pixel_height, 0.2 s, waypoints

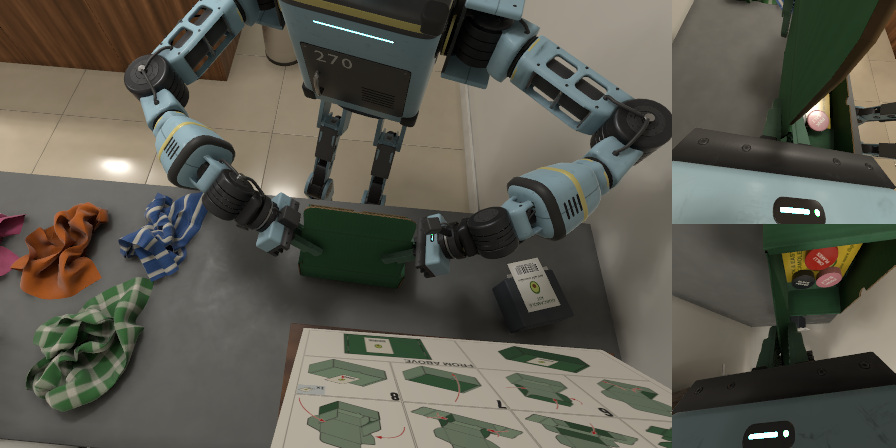R -19 731 310, 75 62 -20, 13 17 98, 13. L 129 730 291, -78 63 4, 17 15 97, 9. Base. Camera 896, 3 90 44, 100 -3 0

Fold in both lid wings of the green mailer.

R317241160483500502487 L387249160482500501495 B500500500
